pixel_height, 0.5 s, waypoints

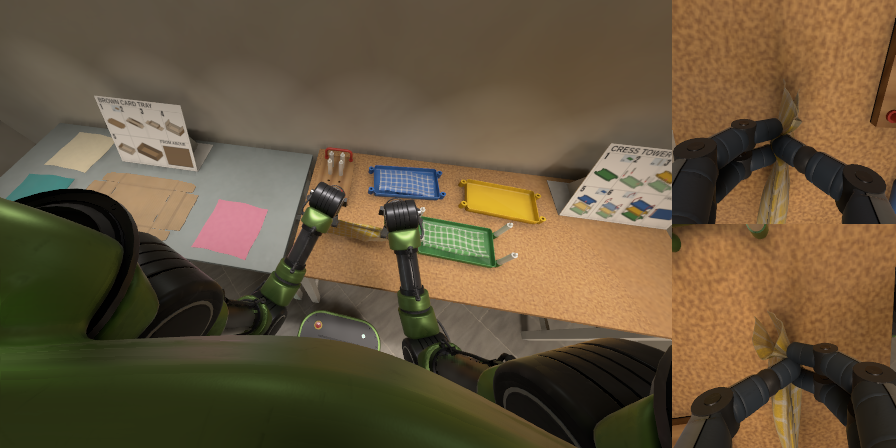R 177 705 342, 0 100 0, -25 0 -97, 0, tips 0 4 141, 12 11 144, -12 11 146. L -8 706 391, 0 100 0, 21 0 98, 0, tips 0 0 140, 12 -10 144, -12 -12 143. Base. Camera 846, 0 89 46, 100 0 0

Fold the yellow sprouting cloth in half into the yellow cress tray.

R390220183500501500500t500521485i500482492m500475487 L334208182500499500500t500482487i500518491m500516493 B500500500
